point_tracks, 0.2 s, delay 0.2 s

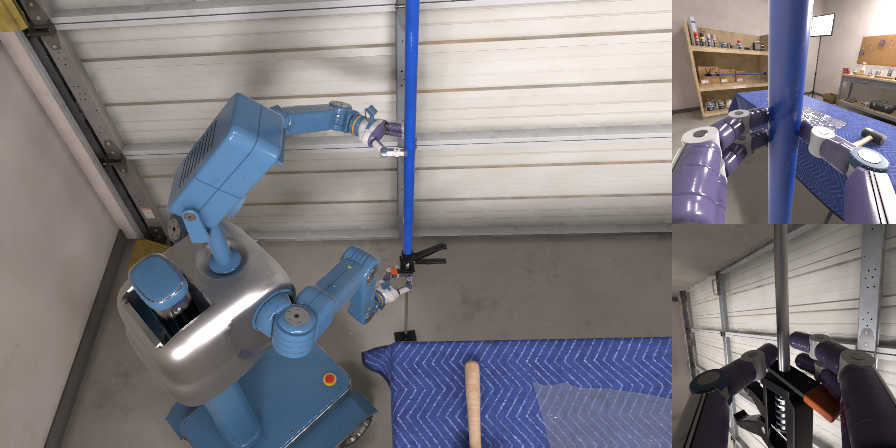R 244 179 2024, 68 -44 59, -73 -48 48, 12, tips 0 -14 145, 12 12 146, -12 18 147. L 191 -206 1547, 79 43 -43, -61 66 -44, 24, tips 0 21 145, 12 -20 146, -12 -20 147. Camera 2216, -9 -61 -78
0: (382.9, 291.8, 1.953)
1: (408.2, 276.7, 2.016)
2: (401.0, 271.9, 2.031)
3: (0.000, -0.014, 0.145)
4: (0.012, 0.012, 0.146)
5: (-0.012, 0.018, 0.147)
10: (369.9, 129.6, 1.599)
11: (401.9, 150.9, 1.537)
12: (411.0, 141.0, 1.557)
13: (0.000, 0.021, 0.145)
14: (0.012, -0.020, 0.146)
15: (-0.012, -0.020, 0.147)

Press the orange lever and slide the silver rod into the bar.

0: (383.4, 296.8, 1.980)
1: (406.9, 281.0, 2.047)
2: (402.4, 278.0, 2.056)
3: (0.000, -0.011, 0.144)
4: (0.012, 0.011, 0.145)
5: (-0.012, 0.016, 0.146)
10: (370.1, 139.7, 1.629)
11: (403.0, 159.5, 1.571)
12: (408.9, 153.0, 1.584)
13: (0.000, -0.001, 0.135)
14: (0.012, -0.004, 0.140)
15: (-0.012, -0.002, 0.140)
